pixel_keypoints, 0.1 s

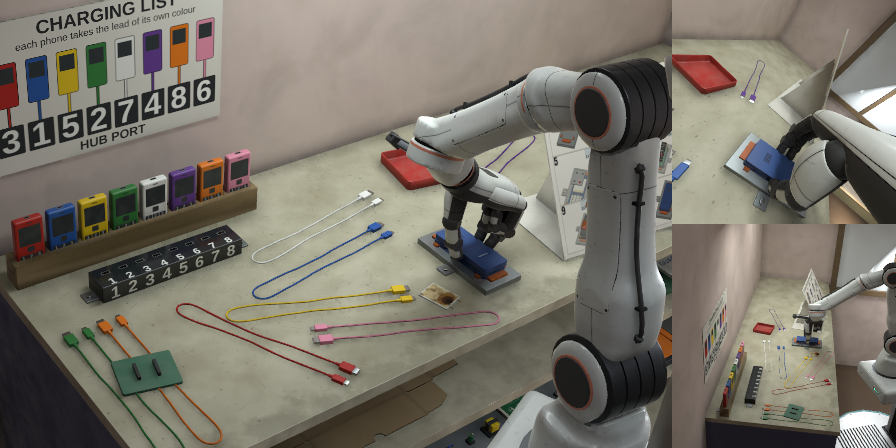R 231 35 1924, -6 81 58, 78 -33 53, 45, tips 22 36 177, 34 103 178, 9 102 177, -14 61 80, -32 59 72. Camera 1139, 8 -82 -57

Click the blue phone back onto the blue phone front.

R642443501623536503643522498t504540486i498481496m499482494r500500500l501500500
